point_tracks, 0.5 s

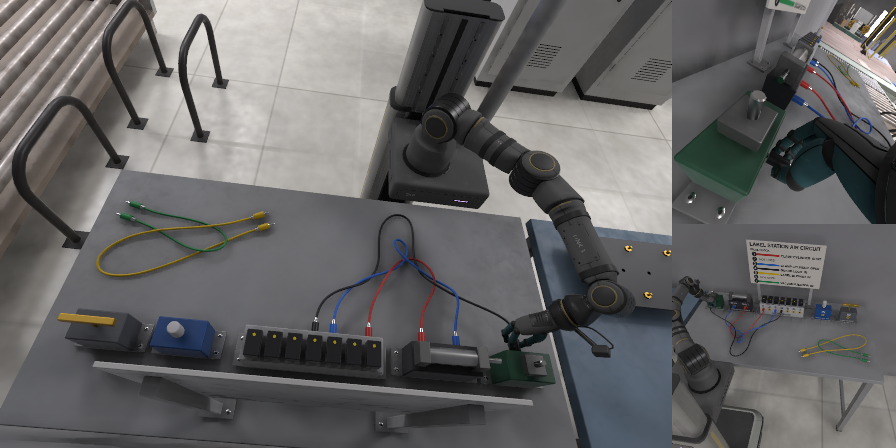R 414 276 792, -2 75 67, -98 -14 13, 8, tips 9 30 103, 22 51 107, 4 50 106. Base. Camera 825, 11 -51 -85
0: (537.6, 314.1, 0.712)
1: (522.7, 345.2, 0.791)
2: (509.9, 342.9, 0.794)
3: (0.009, 0.030, 0.103)
4: (0.022, 0.051, 0.107)
5: (0.004, 0.050, 0.106)
base: (0.000, 0.000, 0.000)

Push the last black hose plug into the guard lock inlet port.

0: (538.9, 318.0, 0.707)
1: (522.2, 348.8, 0.785)
2: (513.0, 347.2, 0.788)
3: (0.016, 0.055, 0.091)
4: (0.017, 0.033, 0.099)
5: (0.004, 0.035, 0.098)
